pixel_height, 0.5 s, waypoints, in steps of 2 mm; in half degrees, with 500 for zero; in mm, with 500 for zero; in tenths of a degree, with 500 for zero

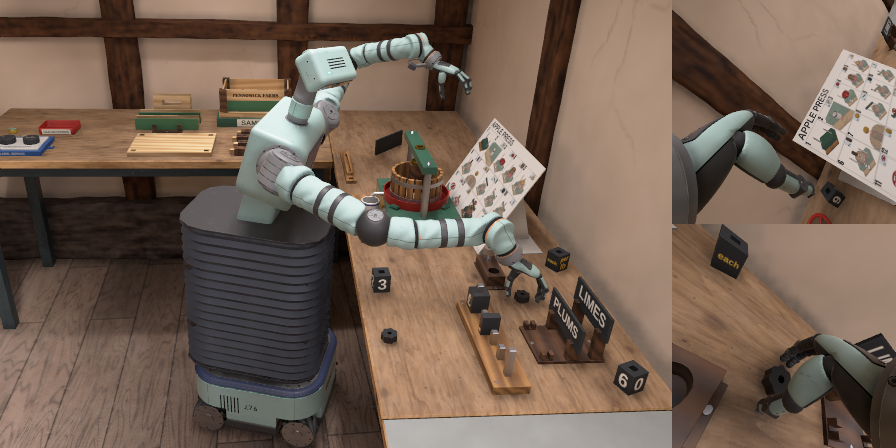R 498 890 1334, 0 100 0, 98 0 -18, 58, tips 13 4 105, 18 75 106, 4 75 106. L 403 577 2022, 30 94 -16, -84 34 42, 71, tips 13 3 105, 18 -81 105, 3 -81 105. Base. Camera 1689, 1 47 88, 100 -3 0

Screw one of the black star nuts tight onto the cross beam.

R522294400500500500487t500507500i500493500m500492500 L454093556500500500501t501500500i500500500m500500500 B500500500
